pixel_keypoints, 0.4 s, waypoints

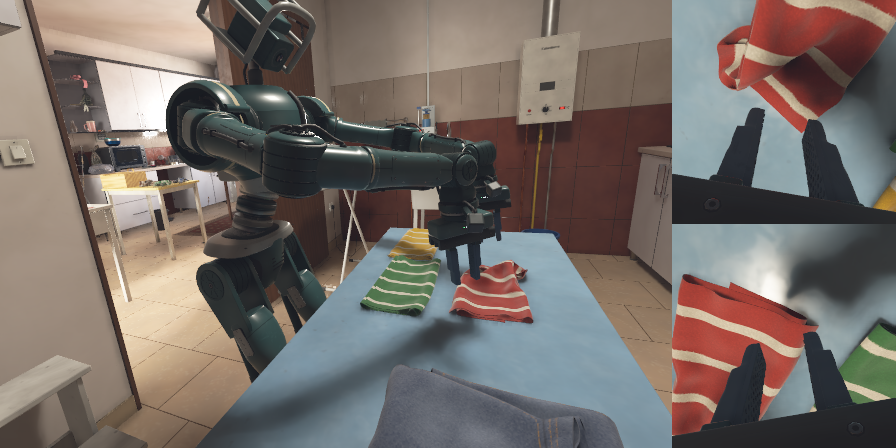R 254 100 653, 19 95 26, -96 24 -14, 31. L 390 32 847, 21 96 18, -92 13 38, 31. Base. Camera 1172, -8 -96 -25

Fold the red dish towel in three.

R614497524625576539610589509 L644456517636524526657524516 B500500500
